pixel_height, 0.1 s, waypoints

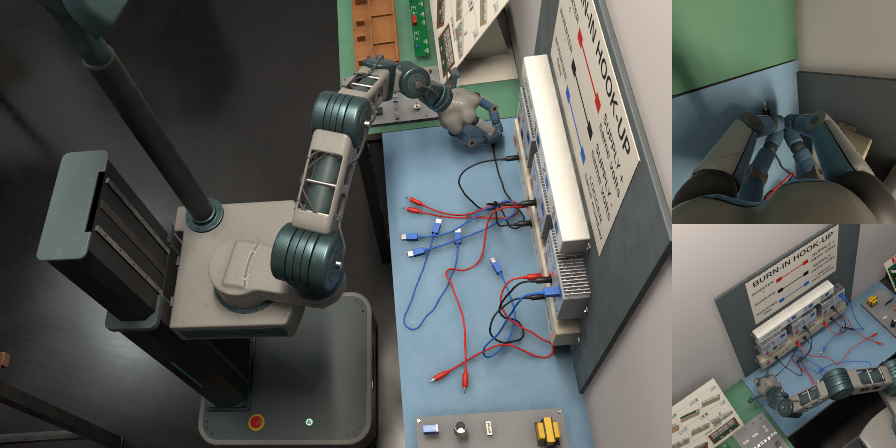R 159 1332 948, 69 71 -10, 40 -49 -77, 2, tips 0 -10 159, 11 0 159, 0 11 158, -11 0 159. Base. Camera 1377, -14 87 48, 99 16 0

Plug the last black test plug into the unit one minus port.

R499134036500499499498t500506497i493500496m500493496r508500496 B500500500
